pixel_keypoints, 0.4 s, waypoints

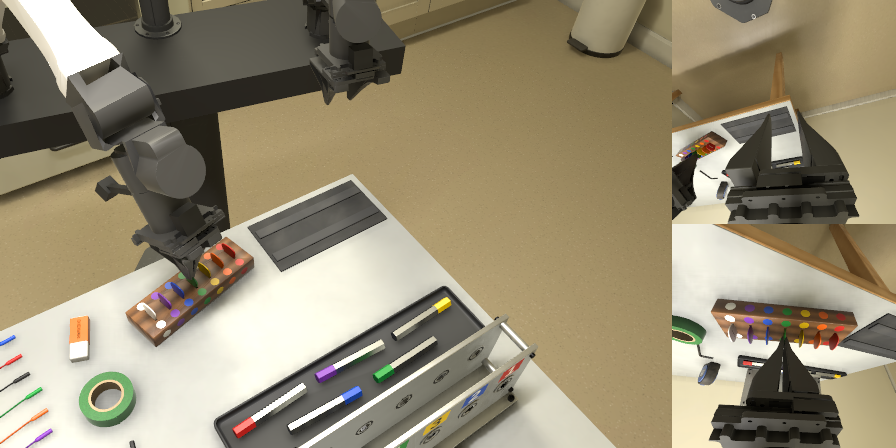R -200 63 806, 31 82 48, 65 -55 53, 1. L 3 -203 949, 1 77 64, 92 -25 29, 36. Camera 709, 6 -65 -76

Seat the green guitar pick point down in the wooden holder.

R310458501347576502356565499 L500195500
